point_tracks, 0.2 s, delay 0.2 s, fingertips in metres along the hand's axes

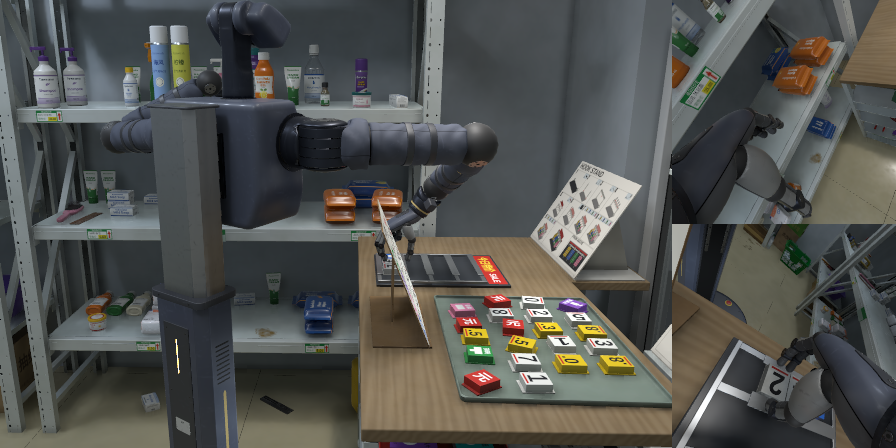R 166 89 1642, 1 96 27, -99 -3 12, 46, tips 16 16 124, 24 77 125, 6 77 125, -10 43 56, -22 42 51. L -288 -234 1820, 0 97 26, -58 21 -79, 96, tips 15 12 123, 21 -106 124, 4 -106 125, -12 -107 122, -28 -104 102. Base. Camera 571, 0 -97 -26
0: (396.1, 213.1, 1.610)
1: (407.2, 255.6, 1.638)
2: (383.2, 254.7, 1.646)
3 thumb: (0.016, 0.016, 0.124)
4 index: (0.024, 0.077, 0.125)
5 middle: (0.006, 0.077, 0.125)
6 ring: (-0.010, 0.043, 0.056)
7 little: (-0.022, 0.042, 0.051)
10: (239.4, 106.8, 1.790)
11: (227.4, 148.8, 1.775)
12: (254.2, 144.6, 1.866)
13 thumb: (0.015, 0.012, 0.123)
14 index: (0.021, -0.106, 0.124)
15 middle: (0.004, -0.106, 0.125)
16 ring: (-0.012, -0.107, 0.122)
17 little: (-0.028, -0.104, 0.102)
base: (0.000, 0.000, 0.000)

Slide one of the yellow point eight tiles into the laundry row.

0: (421.7, 215.9, 1.548)
1: (433.2, 262.3, 1.560)
2: (407.2, 256.9, 1.602)
3 thumb: (0.015, 0.010, 0.124)
4 index: (0.024, 0.082, 0.125)
5 middle: (0.006, 0.083, 0.125)
6 ring: (-0.010, 0.040, 0.064)
7 little: (-0.022, 0.040, 0.056)
10: (239.5, 106.8, 1.789)
11: (227.6, 148.8, 1.774)
12: (254.3, 144.6, 1.865)
